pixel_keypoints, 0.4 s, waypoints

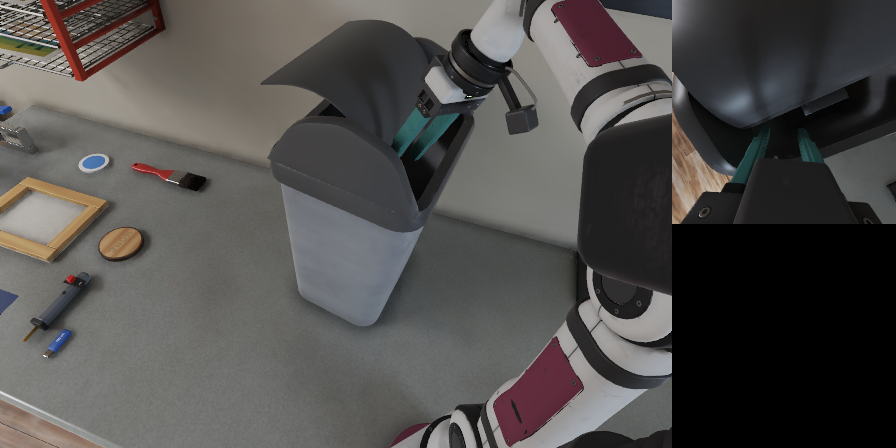R 97 -99 544, -36 49 80, 81 -26 53, 40. Camera 766, 7 -66 -75

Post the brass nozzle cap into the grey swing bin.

R629189343549311388583301389
